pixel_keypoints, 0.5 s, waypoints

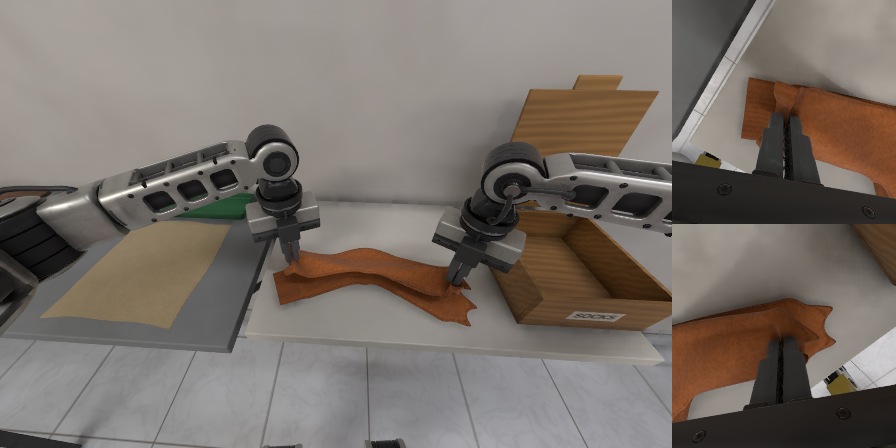R 215 93 437, 0 74 67, 81 39 -43, 2. L -86 58 470, 0 74 68, 94 -23 25, 4. Base. Head -2 42. Camera 1209, 0 -74 -67

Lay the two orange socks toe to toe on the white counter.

R635545554604602546619614542 L448514550460574540452578543 B500500500
